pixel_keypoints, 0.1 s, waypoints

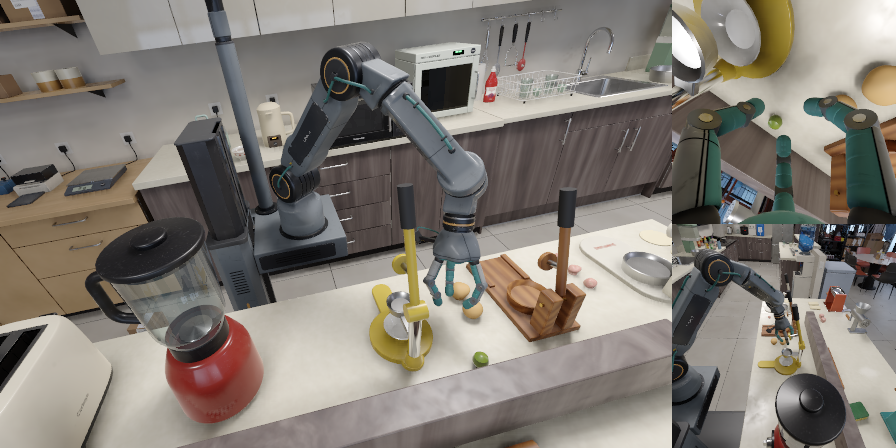R 244 154 674, 1 97 25, 95 -8 29, 47, tips 0 -31 147, 28 16 147, -28 16 147. Camera 617, -10 -83 -54

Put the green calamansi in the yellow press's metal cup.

R648569399633661407655646416t500500500i500500500m500500500
